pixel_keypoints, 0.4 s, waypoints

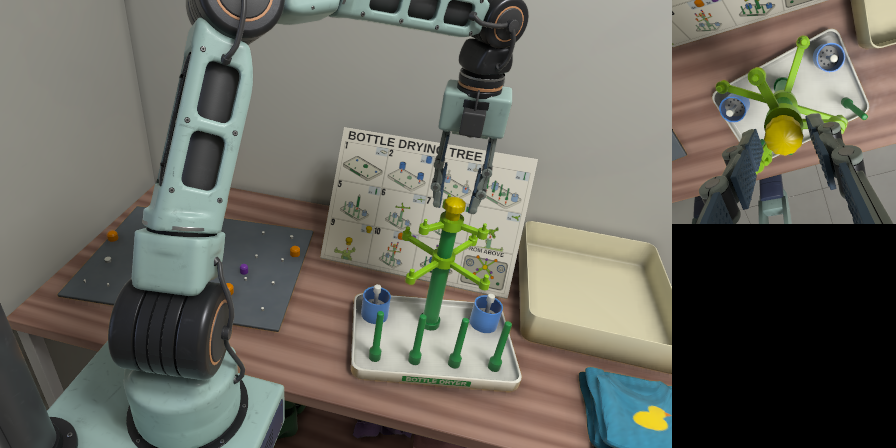R 199 -46 854, -4 82 57, 96 19 -20, 45. Base. Camera 747, 5 -82 -57

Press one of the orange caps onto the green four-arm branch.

R623304480589407478630414486 B500500500
